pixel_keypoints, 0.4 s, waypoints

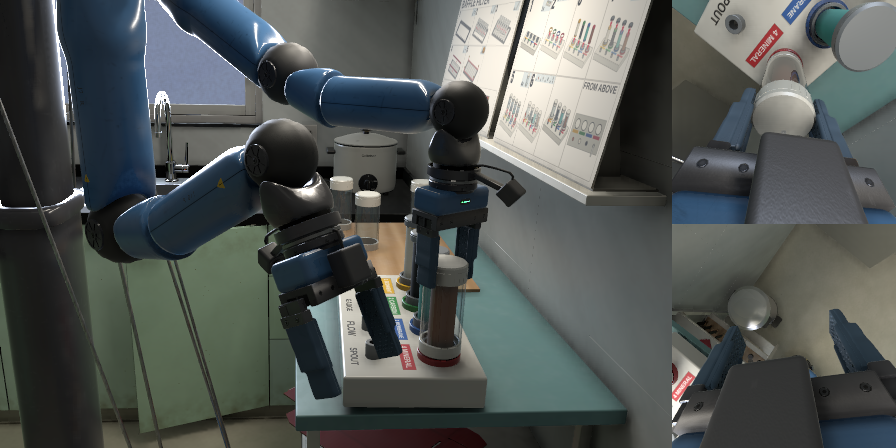R 22 140 611, 35 94 -3, -63 21 -75, 94. L 152 68 847, -3 96 28, 83 -14 54, 60. Base. Camera 486, 2 -96 -28

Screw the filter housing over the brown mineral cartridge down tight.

R480540500 L615446500633572473582570528 B500500500
